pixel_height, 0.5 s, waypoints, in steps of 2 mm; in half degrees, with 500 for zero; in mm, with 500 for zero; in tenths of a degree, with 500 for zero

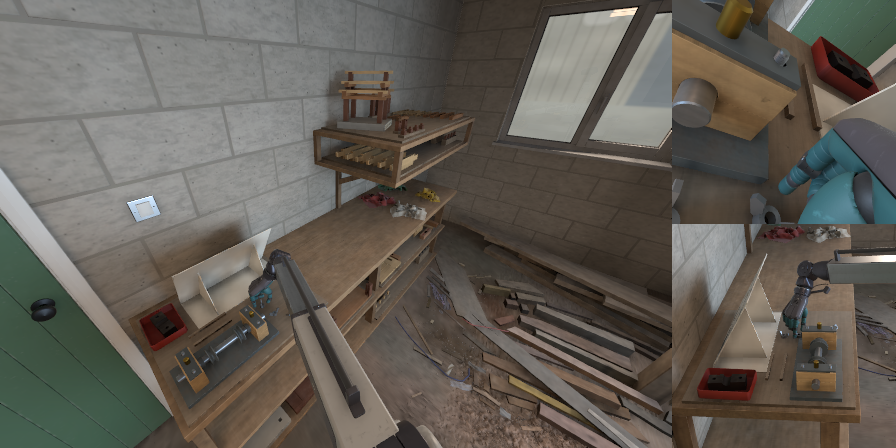R -326 849 710, 0 100 0, -92 0 -39, 22, tips 15 20 122, 15 77 123, 6 37 86, -9 31 78, -18 32 70. Base. Camera 1685, 0 53 85, 100 0 0

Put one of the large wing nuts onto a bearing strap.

R261303414500500500478t500517500i501486499m500499500r500500500l501500501 B500500500
